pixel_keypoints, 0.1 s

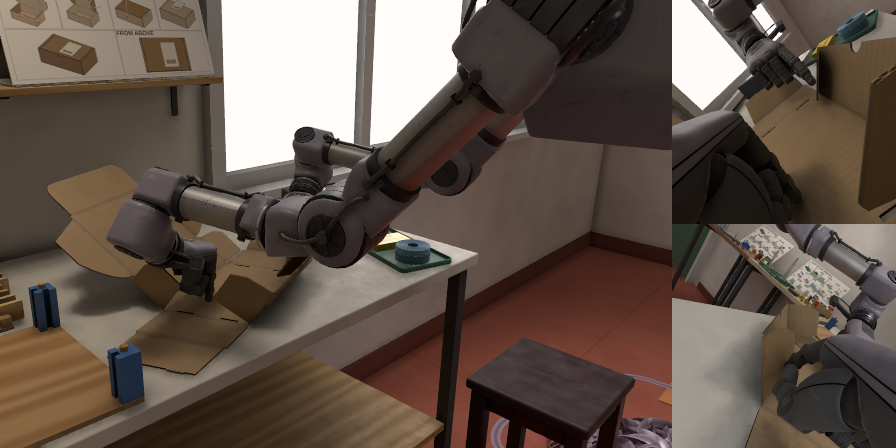R -81 70 1247, -11 99 2, -27 -1 -96, 0, tips 33 78 94, 27 112 120, 5 40 64, -11 37 58, -27 37 54. L -226 123 1090, 5 84 54, -33 52 -79, 0, tips 21 -44 80, 20 -47 124, 5 -43 75, -11 -40 66, -27 -37 60. Base. Camera 472, 3 -95 -31

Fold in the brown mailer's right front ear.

R464451515458538516455539516t500500500i500499500m500500500r500500501l500500500 L364534505373624503378614503t500499500i501489503m500500500r500500500l500500500
